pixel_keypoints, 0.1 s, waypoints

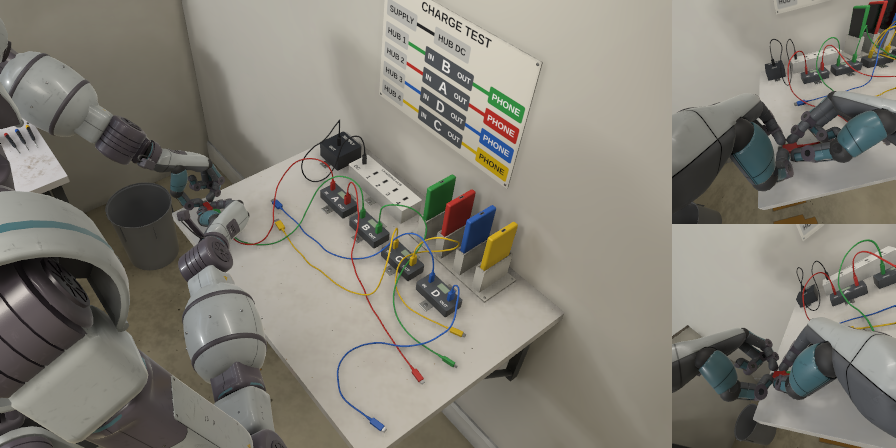R -296 -34 1458, -55 -20 81, 80 -41 44, 1, tips 24 42 153, 25 72 155, 9 54 82. L -314 -50 1478, 23 82 52, -73 50 -47, 2, tips 24 -42 133, 27 -72 136, 9 -56 79. Base. Camera 1882, 0 -69 -73

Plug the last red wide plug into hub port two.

R396492500372479501378475499t504520494i503479492m500500500 L352403501365473500374463502t500501500i500500500m500500500 B500500500
